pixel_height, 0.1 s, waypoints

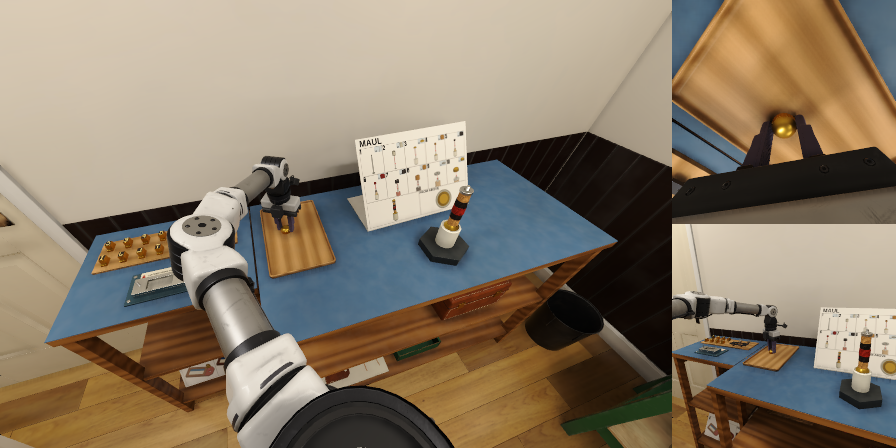R -169 609 617, 1 100 -1, 97 -1 -22, 32. Base. Head 13 44. Camera 632, 0 69 72, 100 0 0

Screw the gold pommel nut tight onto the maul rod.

R284220051500500500468 B500500500 E500500
